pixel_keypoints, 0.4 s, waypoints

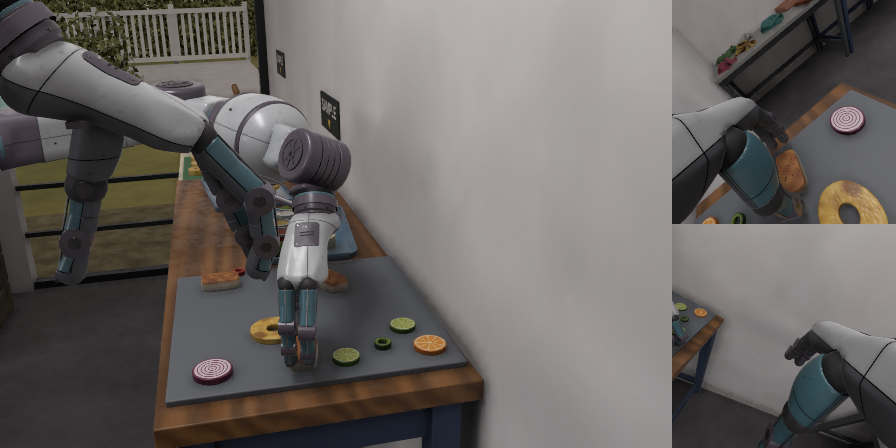R -133 25 502, 5 94 33, 99 -8 7, 119, tips 21 -14 152, 30 130 154, 6 130 155. L -48 155 913, 2 94 33, 0 -33 94, 82, tips 22 -7 153, 34 -110 155, 9 -109 154. Camera 496, -3 -94 -33

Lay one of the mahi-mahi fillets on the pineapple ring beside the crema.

R308316500t500500500i500500500 L463562506468653501464702511t500495500i500504499m500505500
